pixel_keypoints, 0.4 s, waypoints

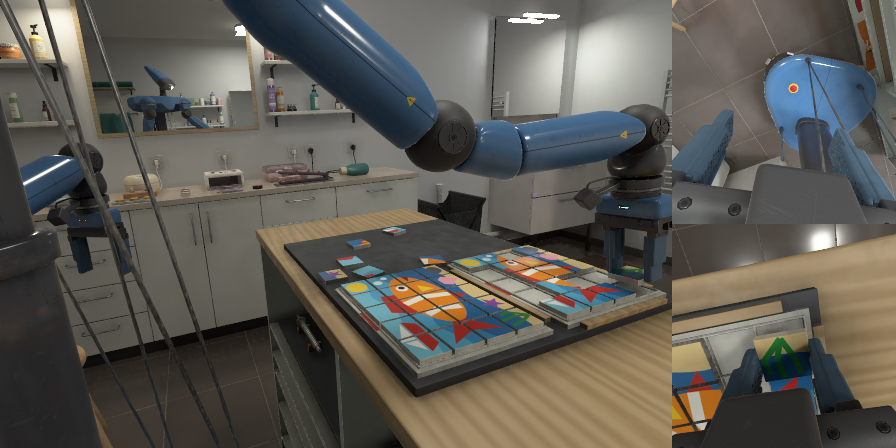R 488 73 621, 14 97 21, 36 15 -92, 47. L -490 92 801, 6 97 25, 97 1 -26, 94. Base. Camera 1172, -6 -97 -25

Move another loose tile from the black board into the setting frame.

R798460498779560490816573507 L257481500 B500500500
